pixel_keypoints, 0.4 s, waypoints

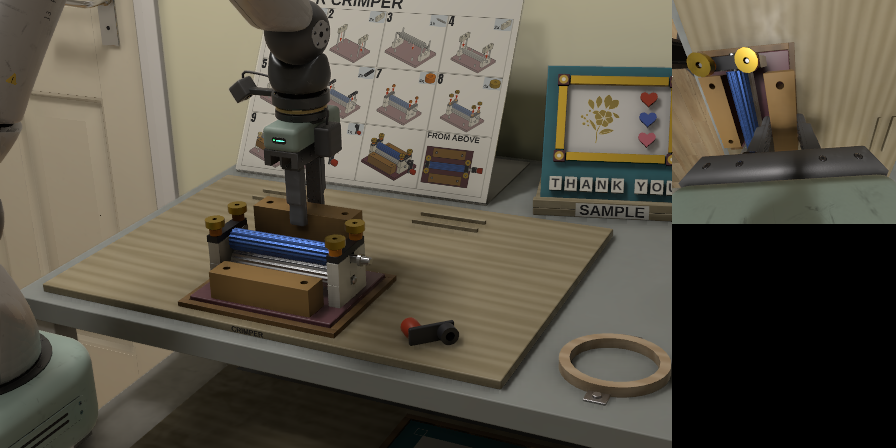R -35 -18 1389, 4 92 38, 46 -35 81, 34. Camera 611, -5 -92 -38

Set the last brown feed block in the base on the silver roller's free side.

R464373505461520506479500503
